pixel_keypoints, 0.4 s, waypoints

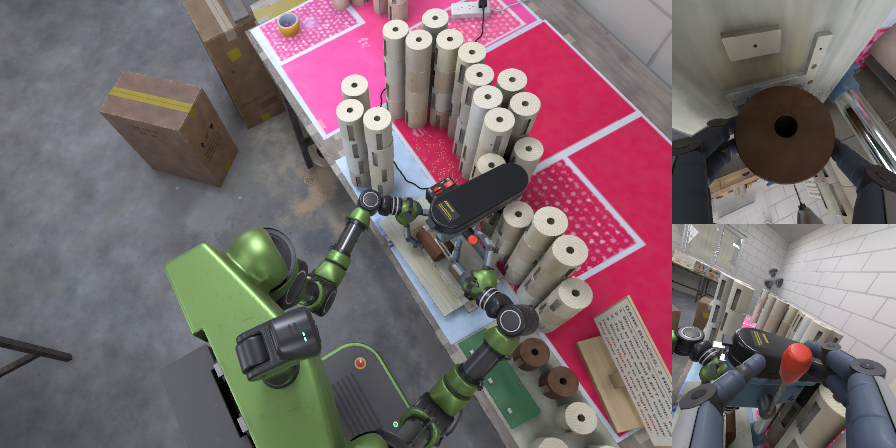R 343 43 1255, -9 -90 42, 78 -33 -54, 39, tips 0 -28 145, 12 28 147, -12 28 146. L 309 37 1603, 69 66 31, 73 -62 -29, 74, tips 0 46 145, 12 -46 146, -12 -46 146. Base. Camera 2319, -13 -40 -91

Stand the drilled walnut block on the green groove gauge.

R646584497624523497649512497t500499500i500501499m500500500 L563467506596492508577514505t500468495i500527496m500527496 B500500500
